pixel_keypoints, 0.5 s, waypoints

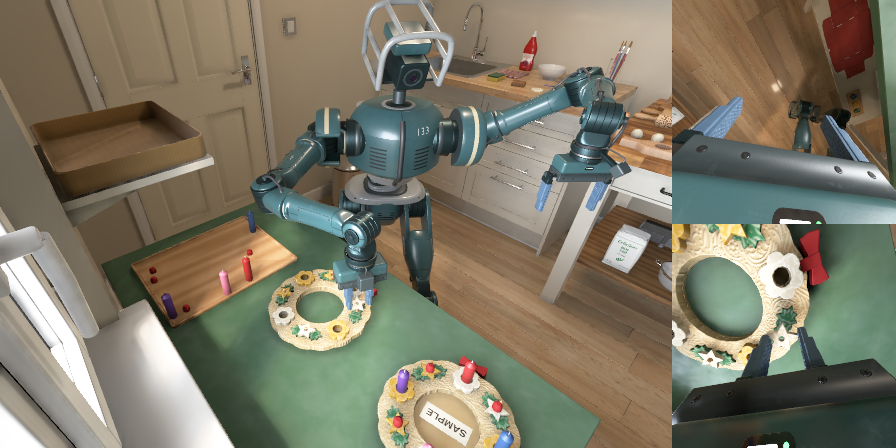R 53 180 863, 1 81 58, 96 -18 24, 37. L 539 -45 866, 1 82 58, -100 1 0, 110. Base. Camera 705, -1 -82 -58

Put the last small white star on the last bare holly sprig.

R523562510511622510531615508 B500500500
